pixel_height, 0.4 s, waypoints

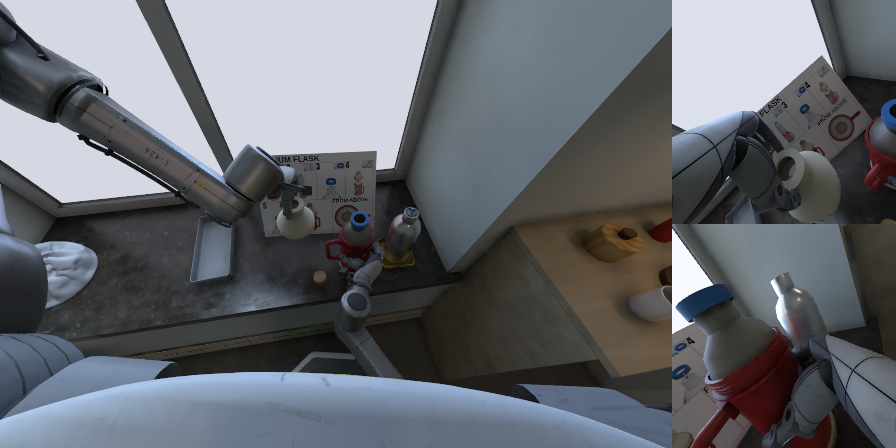R 70 672 385, -35 44 83, 92 0 38, 94, tips 9 -6 133, 25 105 137, 7 103 136, -10 102 132. L -116 486 418, 0 100 0, -7 0 -100, 36, tips 12 -12 134, 15 -80 135, 7 -49 68, -11 -46 60. Base. Head 3 54. Camera 771, 0 81 58, 100 0 0

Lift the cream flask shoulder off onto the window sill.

R356248100500500500485t485538500i499488502m499483499r500495501 L297231146501501499485t501469495i505529492m500500500r500500500 B500500500
